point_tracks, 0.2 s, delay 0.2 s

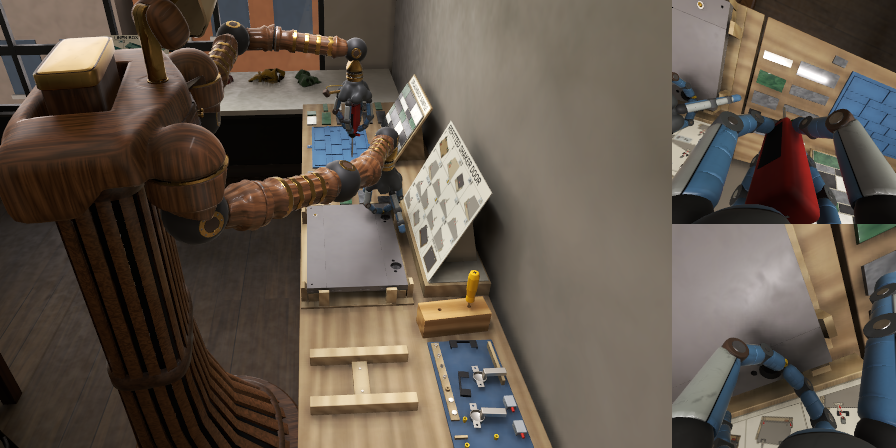R 167 -43 1859, 1 82 57, 92 -23 32, 4, tips 0 -11 163, 143 0 161, 0 12 163, -140 0 162. L 65 -367 1958, -1 83 56, -93 -22 31, 35, tips 0 29 177, 30 -2 177, 2 -26 176, -26 -2 176. Base. Camera 1097, -1 -82 -57
0: (383.4, 181.6, 1.791)
1: (379.0, 211.6, 1.855)
2: (384.9, 210.1, 1.863)
3: (0.000, -0.011, 0.163)
4: (0.143, 0.000, 0.161)
5: (0.000, 0.012, 0.163)
6: (-0.140, 0.000, 0.162)
10: (353.2, 94.5, 1.891)
11: (345.5, 124.2, 1.967)
12: (359.3, 126.6, 1.950)
13: (0.000, 0.029, 0.177)
14: (0.030, -0.002, 0.177)
15: (0.002, -0.026, 0.176)
16: (-0.026, -0.002, 0.176)
base: (0.000, 0.000, 0.000)

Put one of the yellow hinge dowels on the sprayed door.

0: (383.4, 181.6, 1.791)
1: (377.7, 211.9, 1.853)
2: (386.1, 209.8, 1.864)
3: (0.000, -0.016, 0.163)
4: (0.145, 0.000, 0.159)
5: (0.000, 0.017, 0.163)
6: (-0.145, 0.000, 0.158)
10: (353.2, 94.2, 1.890)
11: (347.3, 124.2, 1.964)
12: (357.4, 126.0, 1.951)
13: (-0.001, 0.003, 0.161)
14: (-0.004, -0.001, 0.157)
15: (0.003, 0.005, 0.157)
16: (0.009, -0.002, 0.153)
